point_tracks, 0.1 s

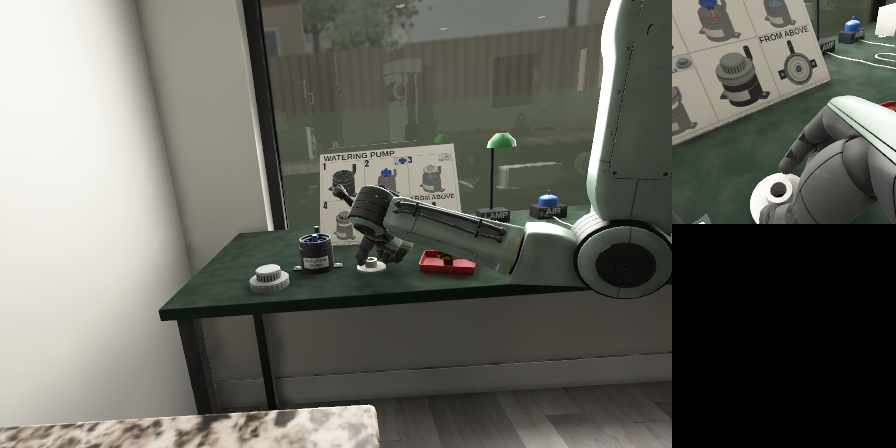R 88 79 840, -30 62 72, 83 -21 52, 23, tips 19 27 149, 20 85 150, 8 52 89, -13 48 80. Base. Camera 1104, -9 -96 -25
0: (391.9, 224.9, 0.753)
1: (364.4, 258.0, 0.829)
2: (378.1, 253.4, 0.851)
3: (0.019, 0.027, 0.149)
4: (0.020, 0.085, 0.150)
5: (0.008, 0.052, 0.089)
6: (-0.013, 0.048, 0.080)
base: (0.000, 0.000, 0.000)

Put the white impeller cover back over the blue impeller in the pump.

0: (391.4, 227.8, 0.757)
1: (363.9, 260.4, 0.833)
2: (377.6, 255.7, 0.855)
3: (0.019, 0.027, 0.148)
